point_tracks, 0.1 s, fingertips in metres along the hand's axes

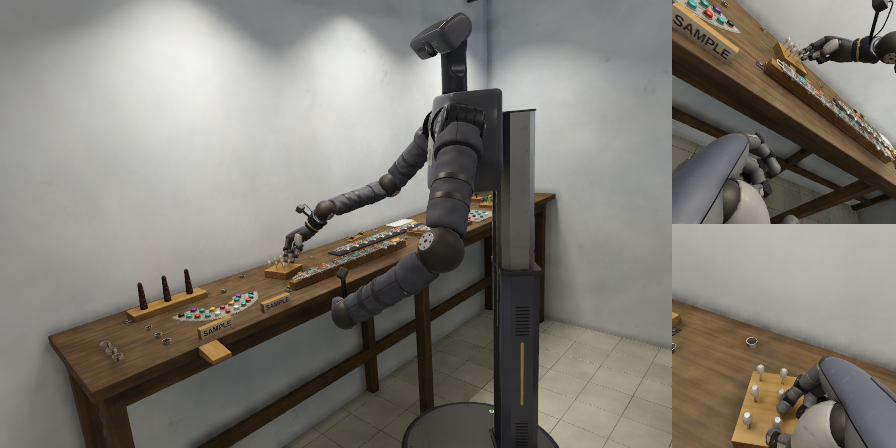R -169 127 1601, -24 96 -16, -72 -6 69, 8, tips 15 30 124, 15 62 126, 6 44 74, -10 40 66, -21 39 59. L 69 227 1296, 65 2 76, 76 -15 -64, 28, tips 16 -17 107, 17 -77 108, 6 -44 74, -10 -40 66, -21 -39 60. Base. Camera 521, -9 -97 -22
0: (296.9, 226.4, 1.620)
1: (291.1, 258.3, 1.592)
2: (286.2, 257.4, 1.611)
3 thumb: (0.015, 0.030, 0.124)
4 index: (0.015, 0.062, 0.126)
5 middle: (0.006, 0.044, 0.074)
6 ring: (-0.010, 0.040, 0.066)
7 little: (-0.021, 0.039, 0.059)
10: (332.1, 304.8, 1.204)
11: (365.0, 299.4, 1.280)
12: (352.1, 300.0, 1.311)
13 thumb: (0.016, -0.017, 0.107)
14 index: (0.017, -0.077, 0.108)
15 middle: (0.006, -0.044, 0.074)
16 ring: (-0.010, -0.040, 0.066)
17 little: (-0.021, -0.039, 0.060)
base: (0.000, 0.000, 0.000)

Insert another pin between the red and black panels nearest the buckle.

0: (296.9, 227.2, 1.621)
1: (290.6, 259.0, 1.595)
2: (286.9, 258.3, 1.609)
3 thumb: (0.015, 0.034, 0.124)
4 index: (0.016, 0.057, 0.126)
6 ring: (-0.010, 0.040, 0.065)
7 little: (-0.022, 0.039, 0.059)
10: (332.1, 304.8, 1.204)
11: (365.0, 299.4, 1.281)
12: (352.1, 300.0, 1.311)
13 thumb: (0.016, -0.017, 0.106)
